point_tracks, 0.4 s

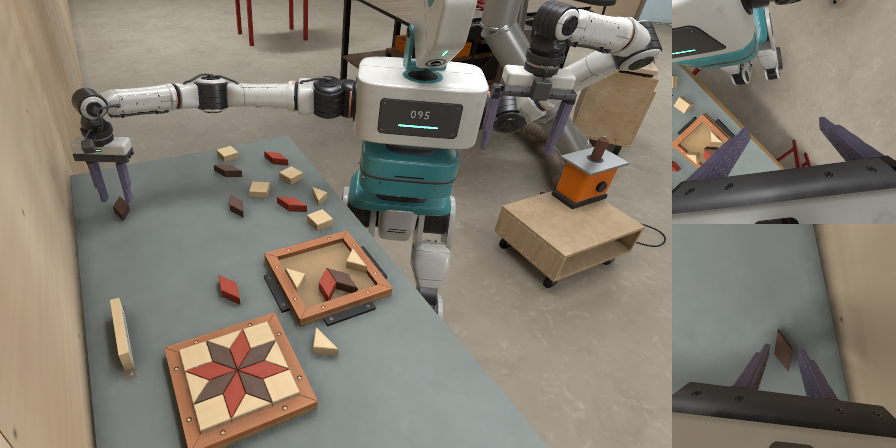R -579 -72 1250, -5 79 62, -100 -3 -4, 52. L 393 -171 1031, -4 79 62, 99 9 -5, 128. Base. Camera 1657, 4 -79 -62
0: (103.8, 155.7, 1.176)
1: (129.3, 195.9, 1.251)
2: (101.5, 195.1, 1.248)
10: (532.3, 91.8, 0.957)
11: (550.2, 147.4, 1.027)
12: (481.4, 141.7, 1.034)
base: (0.000, 0.000, 0.000)

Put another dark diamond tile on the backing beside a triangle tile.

0: (106.2, 163.8, 1.190)
1: (131.3, 203.0, 1.265)
2: (103.9, 202.2, 1.262)
